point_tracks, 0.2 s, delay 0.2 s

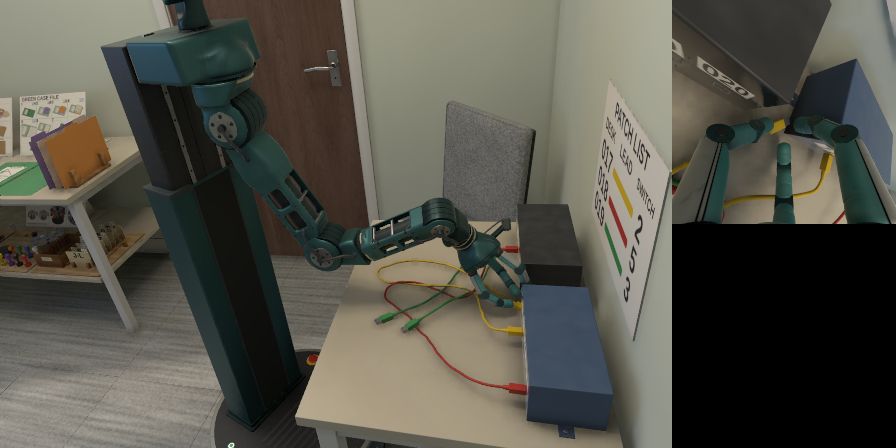R 380 148 1040, 66 75 -6, -30 19 -94, 29, tips 0 -23 152, 20 11 152, -20 12 152. Base. Camera 744, -14 -85 -50
0: (476.0, 250.0, 1.047)
1: (513.7, 289.2, 1.063)
2: (514.7, 296.6, 1.017)
3: (0.000, -0.023, 0.152)
4: (0.020, 0.011, 0.152)
5: (-0.020, 0.012, 0.152)
base: (0.000, 0.000, 0.000)

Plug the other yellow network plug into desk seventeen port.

0: (482.3, 257.2, 1.050)
1: (519.7, 296.3, 1.065)
2: (520.7, 304.1, 1.019)
3: (0.000, -0.024, 0.152)
